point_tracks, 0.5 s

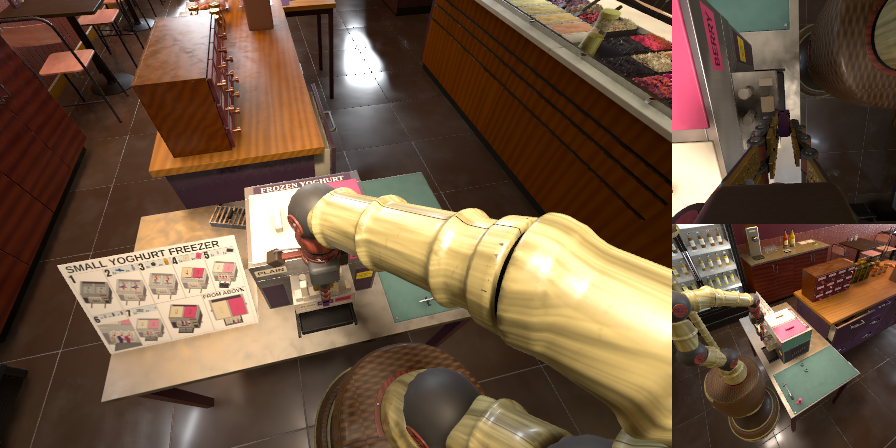R -26 145 639, 1 59 81, 21 79 -58, 16. Base. Camera 888, 0 -58 -81
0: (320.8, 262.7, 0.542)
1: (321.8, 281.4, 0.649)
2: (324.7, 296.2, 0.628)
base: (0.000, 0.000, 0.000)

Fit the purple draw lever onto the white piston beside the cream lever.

0: (321.4, 260.6, 0.544)
1: (322.8, 282.5, 0.647)
2: (324.5, 290.8, 0.636)
